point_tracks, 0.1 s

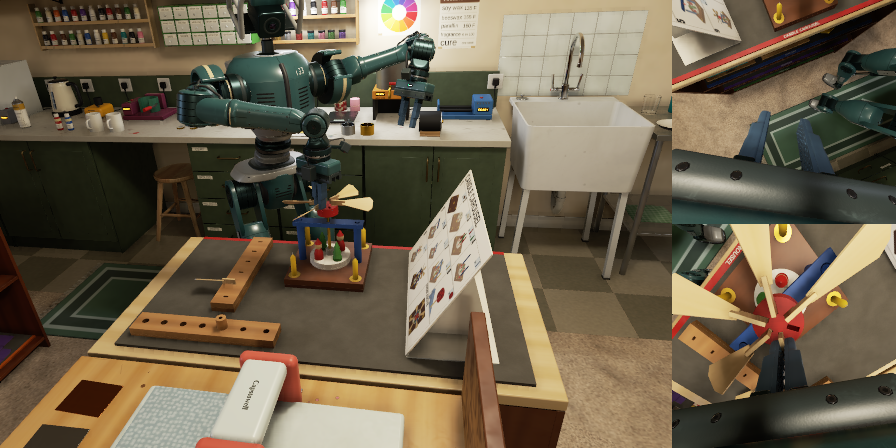R -41 -53 1211, 3 89 46, 76 27 -59, 4. L 214 -305 1425, -18 95 25, -71 -30 64, 32. Base. Camera 734, -5 -88 -47
0: (316.8, 158.0, 1.156)
1: (315.8, 201.3, 1.218)
2: (322.7, 203.6, 1.204)
10: (414.8, 81.0, 1.395)
11: (399.1, 120.4, 1.441)
12: (413.0, 123.3, 1.408)
base: (0.000, 0.000, 0.000)

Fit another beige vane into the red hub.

0: (316.8, 158.0, 1.156)
1: (313.6, 200.6, 1.222)
2: (324.9, 204.4, 1.199)
